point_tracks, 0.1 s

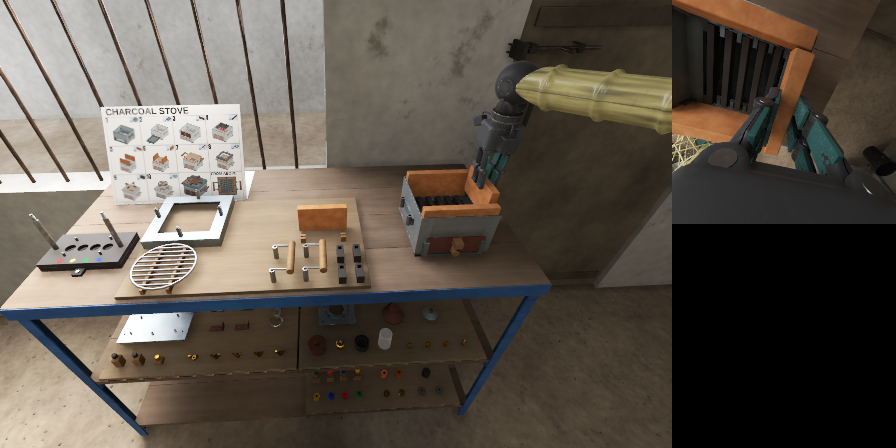R 381 -118 828, 0 76 65, 100 -4 5, 20. Base. Head -9 39. Camera 618, 0 -77 -64
0: (499.4, 132.6, 0.750)
1: (476.6, 177.2, 0.827)
2: (491.8, 176.6, 0.829)
base: (0.000, 0.000, 0.000)
head: (-0.151, 0.689)

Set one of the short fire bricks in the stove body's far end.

0: (498.9, 134.2, 0.752)
1: (480.0, 178.4, 0.829)
2: (487.6, 178.1, 0.830)
head: (-0.148, 0.689)
